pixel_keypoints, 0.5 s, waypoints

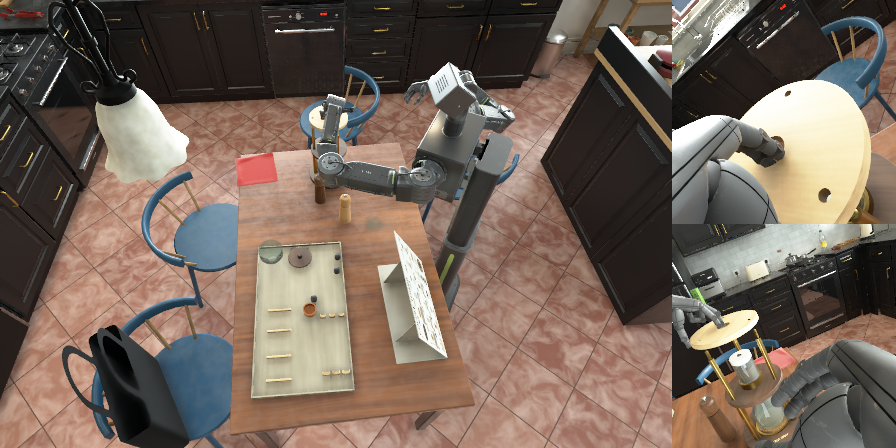R 333 -542 1766, -46 89 -1, -84 -43 31, 27, tips 13 20 105, 18 59 106, 3 59 106, -11 60 102, -23 61 92. L -19 -425 1709, 1 58 81, 29 78 -56, 65, tips 12 -2 105, 19 -78 106, 5 -80 105, -9 -36 47, -18 -35 43. Base. Camera 1516, 0 -58 -81

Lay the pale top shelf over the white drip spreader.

R586280500580320499568312501t500499500i501499500r500499500l500500500 L494317502496359504492344499t501467496i502516500m497518498r501501500l500500500 B500499499
